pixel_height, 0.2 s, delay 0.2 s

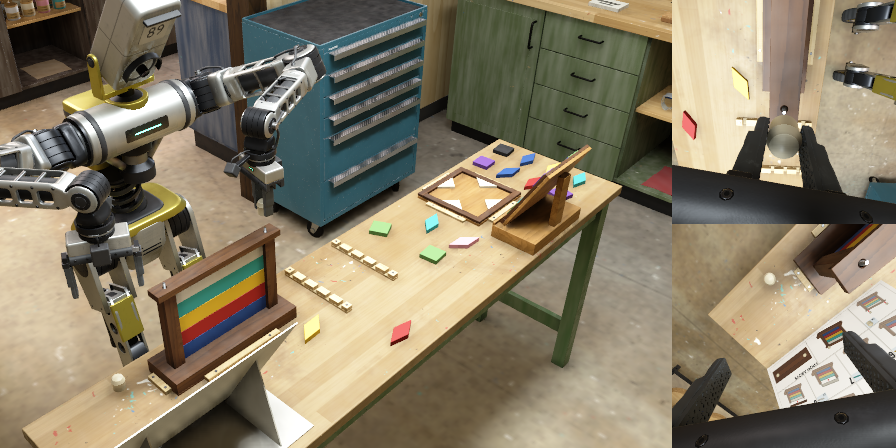R -429 894 1100, 0 100 0, 95 0 32, 110. L -156 904 1392, 0 100 0, -60 0 80, 29. Base. Camera 1225, 0 56 83, 100 -1 0

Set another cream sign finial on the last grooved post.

R107284331 L263216294500500500491 B500500500
